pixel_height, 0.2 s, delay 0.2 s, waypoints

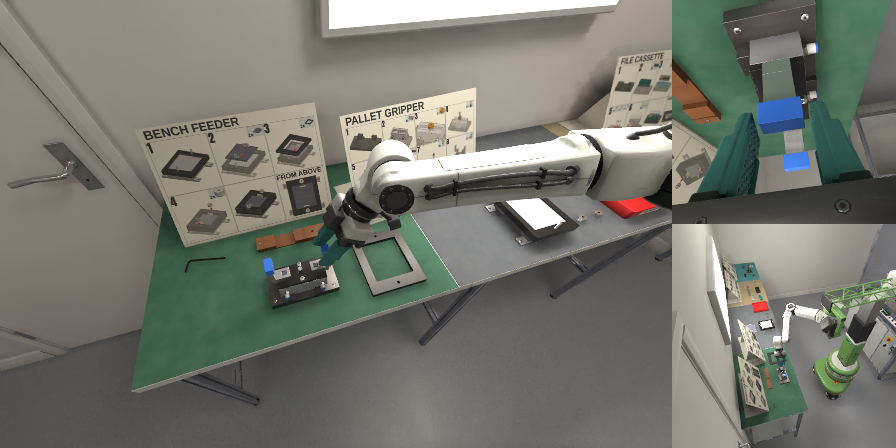R -26 447 295, -52 84 -16, 29 0 -96, 42. Base. Head -22 50. Camera 568, 0 77 64, 100 0 0

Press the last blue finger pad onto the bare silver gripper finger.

R328241147500501500540 B500500500 E499499
